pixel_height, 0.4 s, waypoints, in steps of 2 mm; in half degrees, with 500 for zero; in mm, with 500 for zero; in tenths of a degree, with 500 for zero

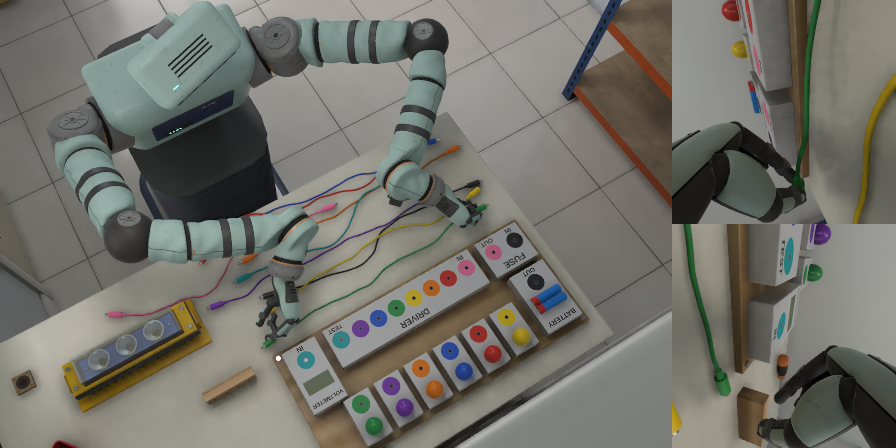R -149 1273 322, -65 62 -44, 51 -6 -85, 10, tips 13 23 104, 13 55 105, 5 37 62. L 274 1299 580, 69 62 38, -52 6 85, 0, tips 13 -31 104, 16 -48 105, 5 -38 53. Base. Camera 2180, -1 92 39, 100 1 0

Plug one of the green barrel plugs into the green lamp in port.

R264329453501500499501t500500500i500500500m500500500 L477208440500500500500t503480491i502520491m500500500 B500500500
